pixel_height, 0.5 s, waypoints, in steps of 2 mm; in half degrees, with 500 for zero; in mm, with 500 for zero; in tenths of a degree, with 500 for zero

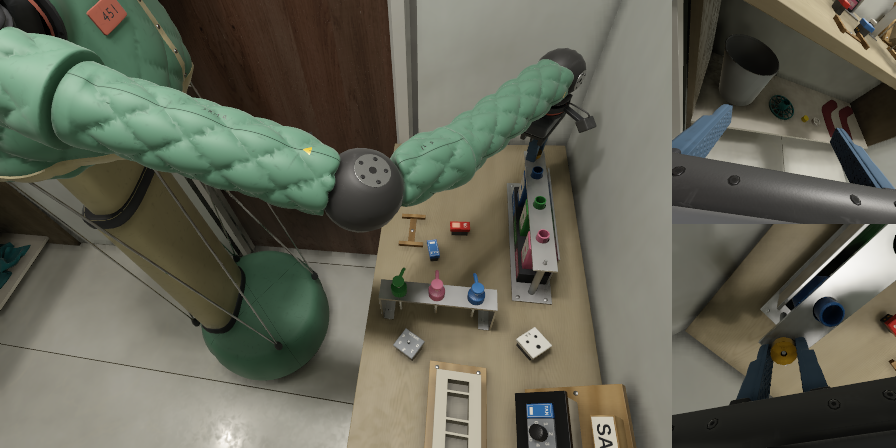R 337 748 693, 0 100 0, -66 0 -75, 26. L -174 938 831, 75 44 -50, -38 -33 -86, 110. Base. Camera 1693, -14 80 58, 99 17 0

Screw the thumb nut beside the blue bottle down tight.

R534151472500549500490 L331183378500500500500 B500500500
